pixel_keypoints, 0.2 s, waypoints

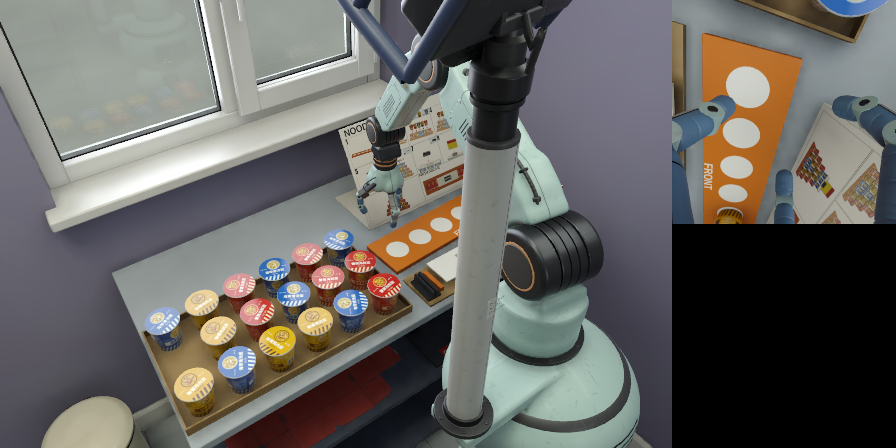R 130 -36 1418, 5 75 66, -34 -60 72, 91, tips 0 -54 147, 46 27 146, -46 27 147. Base. Camera 1014, -4 -76 -65

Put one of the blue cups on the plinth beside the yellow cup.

R526436485530513482523470490t500500500i500500500m499500500 B500500500
